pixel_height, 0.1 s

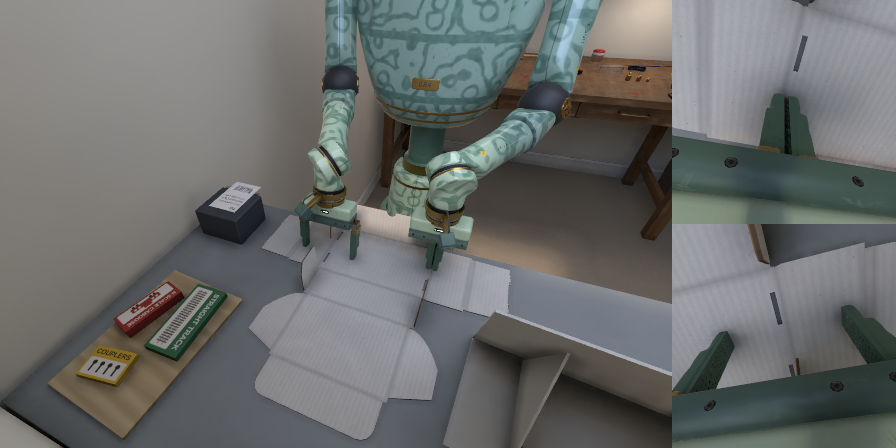R -37 543 573, -6 99 -13, -92 0 40, 108. L 184 533 504, -2 100 -4, -92 0 39, 2. Base. Camera 559, -2 64 77, 100 4 0

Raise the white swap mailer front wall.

R329250002500499499501 L430267011500500501502 B500500500
